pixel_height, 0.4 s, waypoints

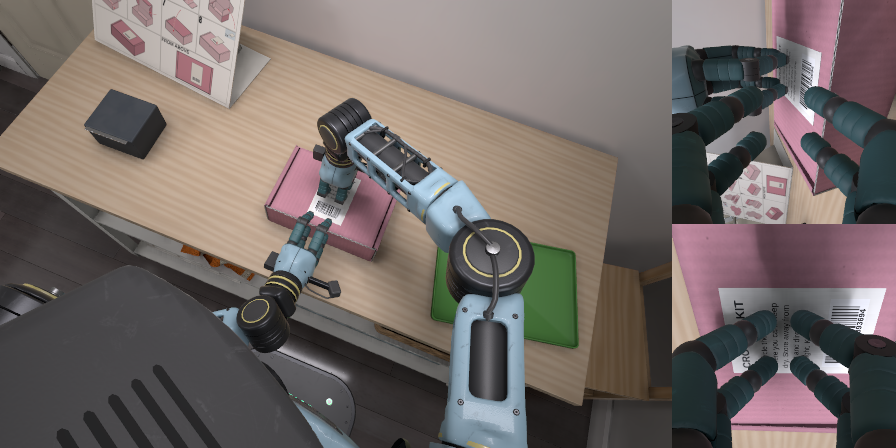R 48 760 396, 1 100 4, -38 4 -93, 8, tips 19 -12 131, 19 12 131, -19 12 131, -19 -12 131. L 4 734 292, 36 34 87, -13 94 -32, 26, tips 19 21 131, 19 -21 131, -19 -21 131, -19 21 131. Base. Camera 862, 5 92 38, 100 -6 0

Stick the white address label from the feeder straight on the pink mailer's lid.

R335193089500501500501t500500500i500501500m500501500r500499500 L311236135506500497499t500500500i500500500m500500500r500500500 B500500499
